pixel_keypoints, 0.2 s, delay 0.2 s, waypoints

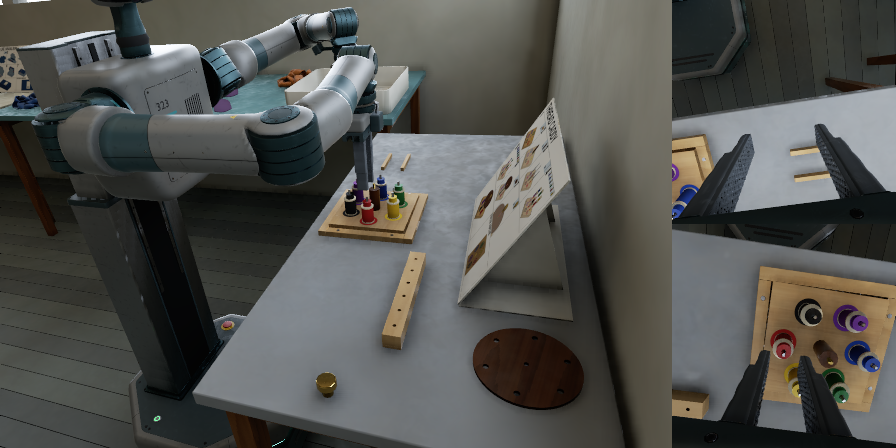R 68 -99 1068, 10 86 50, 33 -50 80, 32. L 43 -310 1365, 10 86 50, 32 -50 80, 70. Base. Camera 583, -10 -86 -50

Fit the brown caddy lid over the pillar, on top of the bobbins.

R524346490524430490530415491 L510279500518334500509348500 B500500500
